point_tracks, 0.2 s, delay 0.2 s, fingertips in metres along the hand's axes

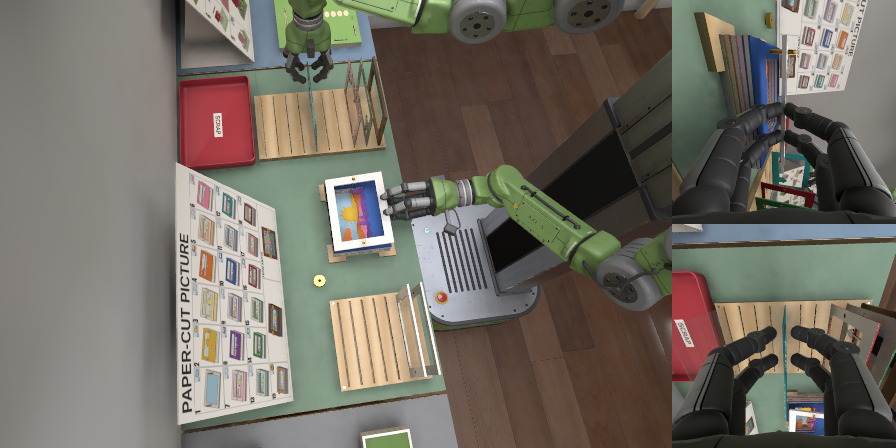R -63 -351 985, -5 34 94, 99 -11 9, 15, tips 18 -15 146, 18 16 146, -18 15 146, -18 -15 146. L 115 -42 950, -99 16 7, -12 -32 -94, 0, tips 18 5 145, 18 -7 146, -18 -7 146, -18 6 146. Base. Camera 941, 5 -34 -94
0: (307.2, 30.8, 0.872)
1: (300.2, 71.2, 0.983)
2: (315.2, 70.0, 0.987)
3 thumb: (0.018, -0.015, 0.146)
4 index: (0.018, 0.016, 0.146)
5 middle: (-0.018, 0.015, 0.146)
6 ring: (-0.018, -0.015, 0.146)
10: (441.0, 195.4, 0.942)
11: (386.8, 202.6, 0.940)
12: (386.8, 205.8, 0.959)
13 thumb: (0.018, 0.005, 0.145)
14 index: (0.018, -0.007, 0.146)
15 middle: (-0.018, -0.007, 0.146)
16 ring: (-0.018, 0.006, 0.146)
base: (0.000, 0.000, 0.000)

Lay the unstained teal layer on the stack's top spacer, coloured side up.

0: (307.6, 30.9, 0.872)
1: (303.6, 71.0, 0.984)
2: (312.3, 70.4, 0.986)
3 thumb: (0.018, -0.007, 0.146)
4 index: (0.018, 0.008, 0.146)
5 middle: (-0.018, 0.009, 0.146)
6 ring: (-0.018, -0.010, 0.146)
10: (440.6, 195.7, 0.943)
11: (386.4, 203.4, 0.945)
12: (386.6, 206.6, 0.964)
13 thumb: (0.018, 0.007, 0.145)
14 index: (0.018, -0.009, 0.146)
15 middle: (-0.018, -0.008, 0.146)
16 ring: (-0.018, 0.007, 0.146)
